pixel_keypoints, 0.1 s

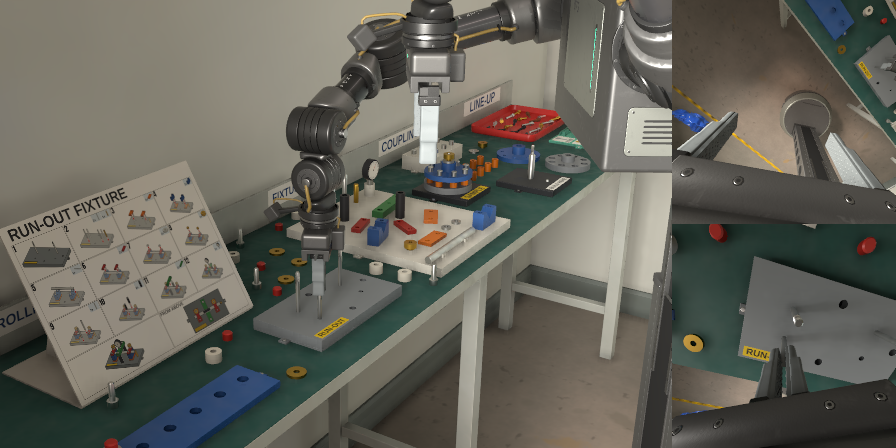R -30 111 1672, 0 93 37, 10 -37 93, 7. L 112 -107 1194, 0 93 37, 2 -37 93, 110. Base. Camera 781, 0 -93 -37

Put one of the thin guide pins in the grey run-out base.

R482505502481603504483595500 L589233500 B500500500
